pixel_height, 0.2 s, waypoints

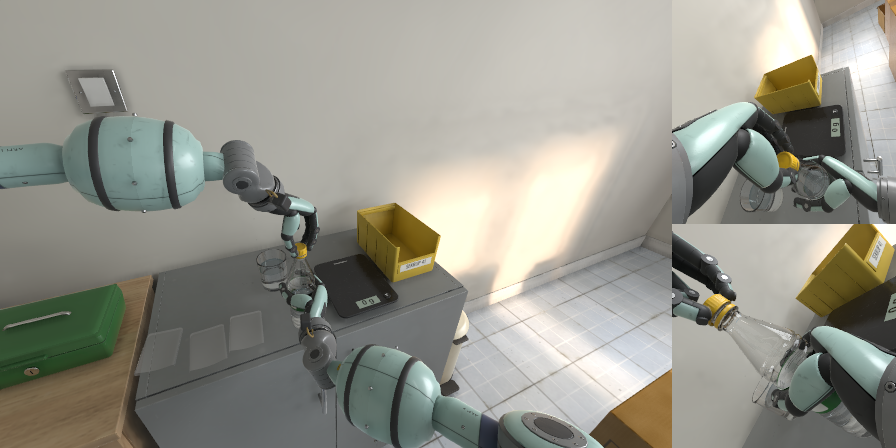R -113 454 505, -78 3 62, 62 2 78, 24, tips 16 31 122, 21 84 126, 4 58 125, -12 69 121. L -74 335 481, -1 100 -1, -57 -2 -82, 21, tips 16 -27 124, 24 -61 124, 4 -65 124, -10 -43 55. Camera 552, 0 50 86, 100 0 0

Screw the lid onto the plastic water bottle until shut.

R287282097500500498486t498507498i500499500m500493498r500500500 L299249212499563499485t502464485i497514495m501518493r500501501
